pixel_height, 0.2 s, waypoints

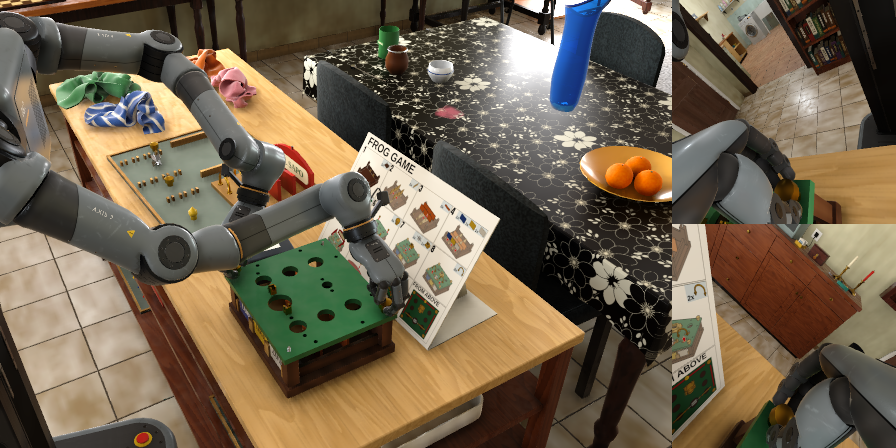R 90 852 947, -1 100 0, 61 0 -79, 19, tips 16 28 123, 25 63 124, 6 64 124, -14 43 56. L -211 852 1057, 0 100 0, 45 1 89, 19, tips 16 -29 123, 25 -65 125, 6 -64 125, -14 -43 56. Base. Camera 983, 0 58 82, 100 1 0

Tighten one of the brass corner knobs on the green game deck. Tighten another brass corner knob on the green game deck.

R385300130500491501502t500499500i500502500m500502500r500500500 L233264131500492499502t500501500i500498500m500498500r500500500 B500500500
